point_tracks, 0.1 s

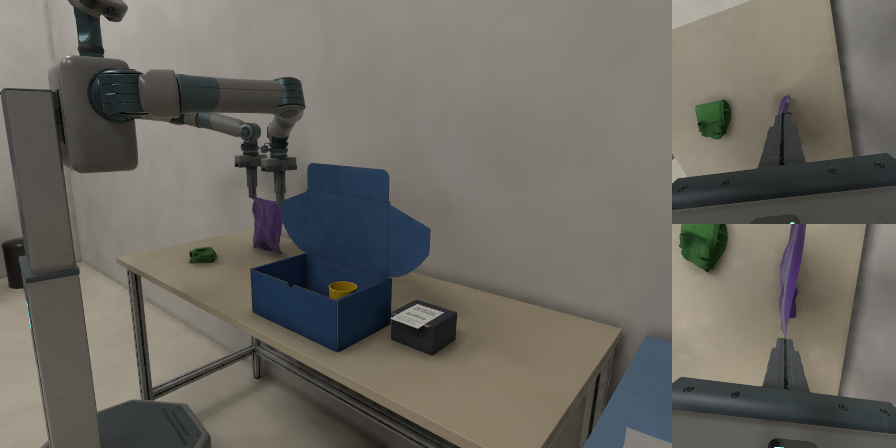R -212 -85 1694, 0 97 23, 78 -15 61, 2. L -349 -122 1861, 0 97 22, 78 -14 61, 2. Base. Camera 528, 0 -97 -23
0: (278.3, 169.0, 1.666)
1: (277.0, 200.9, 1.687)
2: (281.8, 200.3, 1.700)
10: (250.5, 165.0, 1.834)
11: (254.0, 193.5, 1.868)
12: (249.3, 194.1, 1.854)
base: (0.000, 0.000, 0.000)

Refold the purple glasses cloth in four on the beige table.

0: (273.5, 174.8, 1.657)
1: (271.8, 206.8, 1.677)
2: (277.0, 206.1, 1.691)
10: (245.8, 170.0, 1.825)
11: (249.5, 198.6, 1.859)
12: (244.4, 199.2, 1.844)
